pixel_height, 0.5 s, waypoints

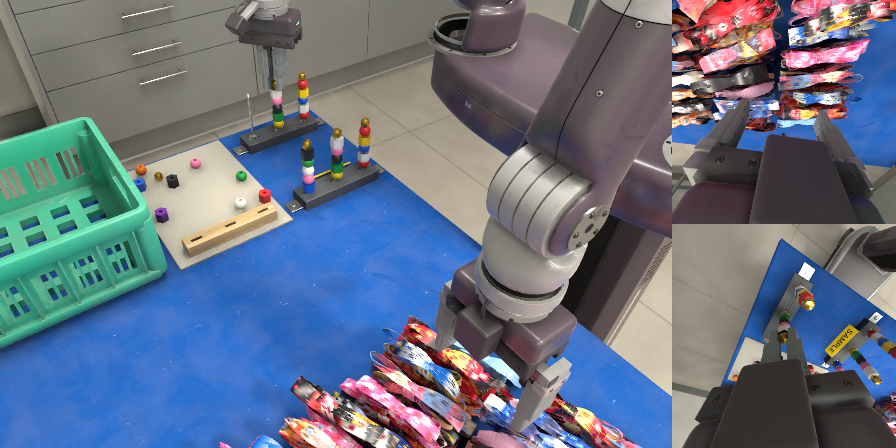R -108 448 853, 0 100 0, 96 0 -28, 12. L 147 459 279, 0 100 0, -56 0 83, 94. Base. Camera 566, 0 68 73, 100 0 0

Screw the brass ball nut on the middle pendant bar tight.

R273080117500527500497 L484372107500500500500 B500500500
